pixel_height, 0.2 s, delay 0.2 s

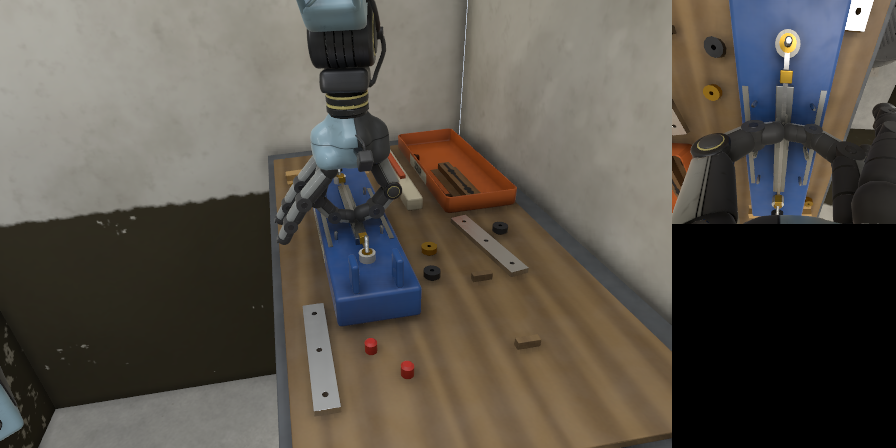R 3 372 649, 0 100 1, -99 0 -15, 0, tips 0 -11 157, 30 114 165, 0 7 160, -30 115 165. Camera 455, -4 50 86, 100 7 0

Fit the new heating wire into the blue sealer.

R354218083500500500512t500491501i500510492m500509500r500509492
